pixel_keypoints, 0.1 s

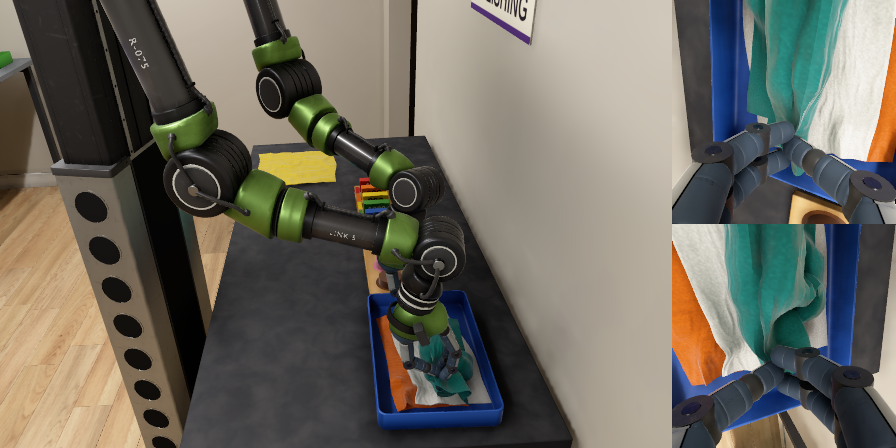R 172 236 899, 41 78 47, 91 -37 -17, 0, tips 0 -9 143, 12 -1 146, -12 1 145. L 166 140 1060, 41 78 48, -91 37 18, 0, tips 0 8 144, 12 -1 146, -12 -1 146. Base. Camera 737, -5 -86 -50

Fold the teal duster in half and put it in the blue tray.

R567646507586725507597720507t500524486i500480488m500480488 L552546507568618507578613507t500473483i500522487m500522488 B500500500
